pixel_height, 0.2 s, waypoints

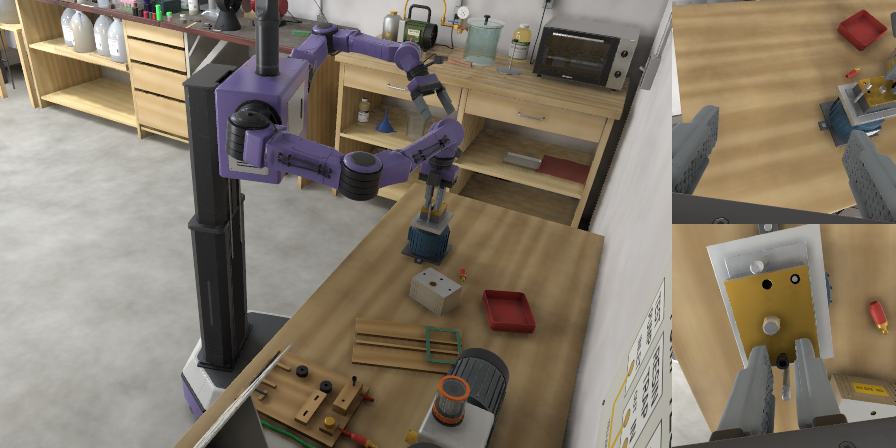R 318 760 1345, 0 100 0, 88 0 -47, 20. L 356 601 1642, 48 64 -60, -78 0 -63, 94. Base. Camera 934, 3 53 85, 100 -6 0

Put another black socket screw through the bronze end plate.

R433194203 B500500500
